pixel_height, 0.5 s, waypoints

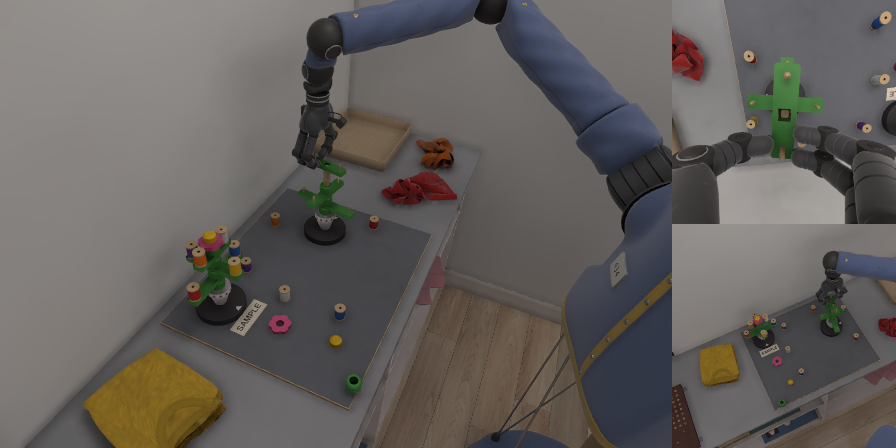R -22 731 1130, 1 100 1, -57 1 -82, 21, tips 0 -24 159, 15 20 160, -15 20 160. Base. Camera 987, 3 65 76, 100 -4 0

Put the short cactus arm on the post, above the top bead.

R316172213500500500485t500509496i500493497m500492497 B500500500
